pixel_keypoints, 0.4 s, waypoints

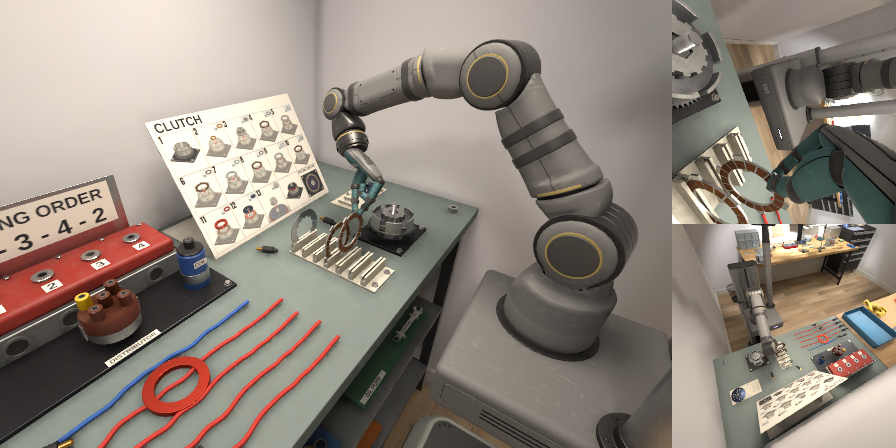R 44 -30 689, -32 94 9, 81 32 -49, 0, tips 13 34 104, 14 45 105, 6 37 55. Base. Camera 452, 3 -86 -51

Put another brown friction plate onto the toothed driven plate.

R547366472518450477527456478t501508497i501492497m500501499
